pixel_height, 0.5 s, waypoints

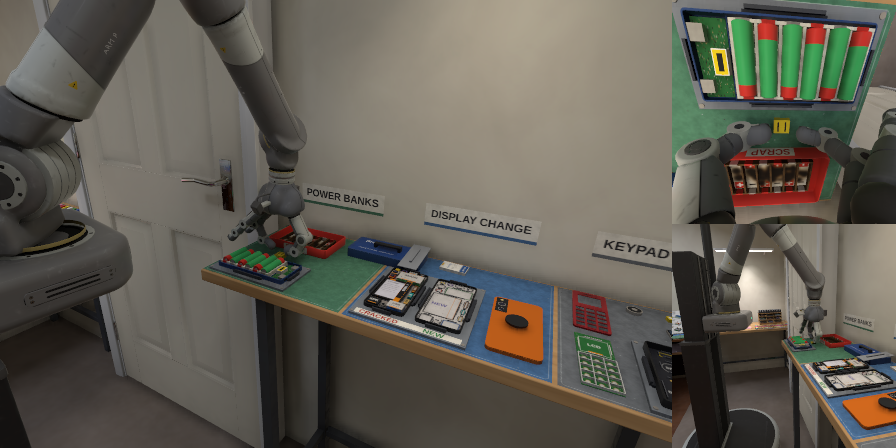R -130 388 852, -6 100 3, -87 -7 49, 30, tips 0 -28 158, 30 124 157, 0 25 160, -30 125 157. Base. Camera 406, 1 35 94, 100 -2 0

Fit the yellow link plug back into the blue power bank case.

R279255002500500500499t500500500i500500500m500500500r500500500 B500500500
